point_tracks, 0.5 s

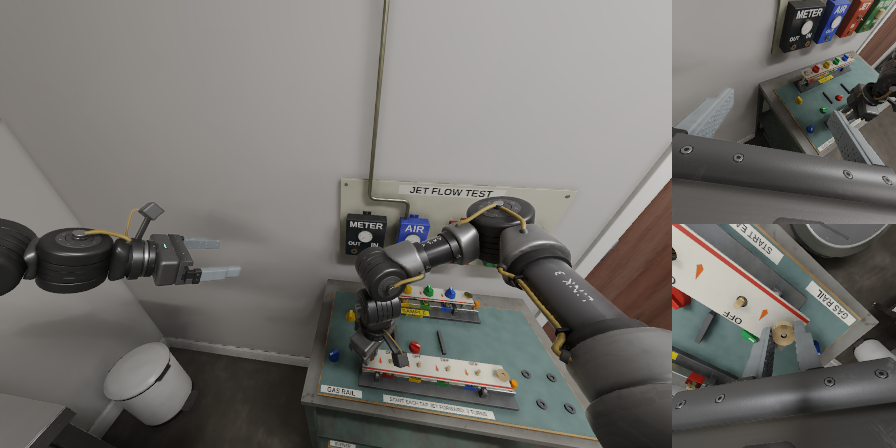R 86 337 575, 0 83 55, -73 37 -57, 23. L -245 71 485, 65 9 75, 67 40 -63, 110. Base. Camera 712, 0 -84 -55
0: (372.9, 327.3, 0.509)
1: (373.9, 348.5, 0.587)
2: (362.9, 360.4, 0.563)
10: (151.8, 257.2, 0.395)
11: (233.5, 272.0, 0.444)
12: (212.3, 242.4, 0.526)
base: (0.000, 0.000, 0.000)

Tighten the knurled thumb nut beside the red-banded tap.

0: (372.8, 327.3, 0.509)
1: (375.3, 347.1, 0.590)
2: (361.3, 361.9, 0.560)
10: (151.7, 257.2, 0.395)
11: (233.4, 272.0, 0.444)
12: (212.3, 242.4, 0.526)
